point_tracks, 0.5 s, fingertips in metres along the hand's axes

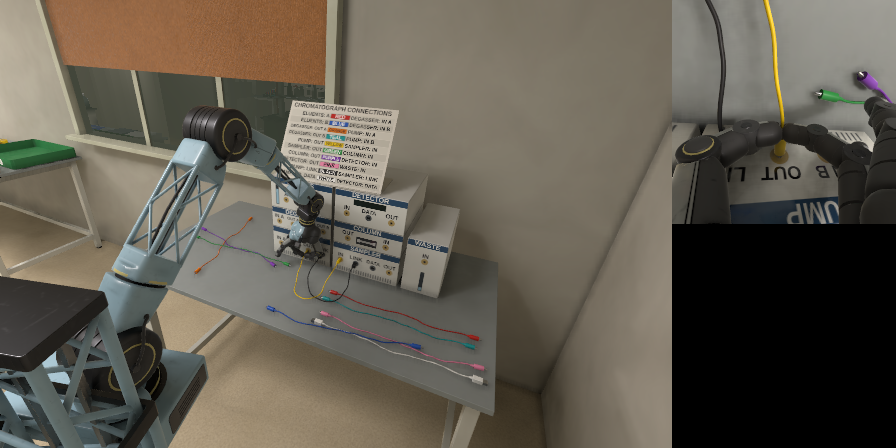R -130 128 1344, -13 77 63, -94 -29 16, 0, tips 0 -14 158, 30 97 175, 0 7 161, -30 97 175. Base. Camera 774, 4 -89 -45
0: (304.8, 232.6, 1.268)
1: (305.0, 255.6, 1.342)
2: (300.4, 254.1, 1.345)
3 thumb: (0.000, -0.014, 0.158)
4 index: (0.030, 0.097, 0.175)
5 middle: (0.000, 0.007, 0.161)
6 ring: (-0.030, 0.097, 0.175)
base: (0.000, 0.000, 0.000)

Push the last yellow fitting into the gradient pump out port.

0: (304.0, 231.3, 1.271)
1: (304.4, 254.2, 1.346)
2: (299.8, 252.7, 1.349)
3 thumb: (0.000, -0.007, 0.155)
4 index: (0.030, 0.110, 0.168)
5 middle: (0.000, -0.003, 0.155)
6 ring: (-0.030, 0.110, 0.168)
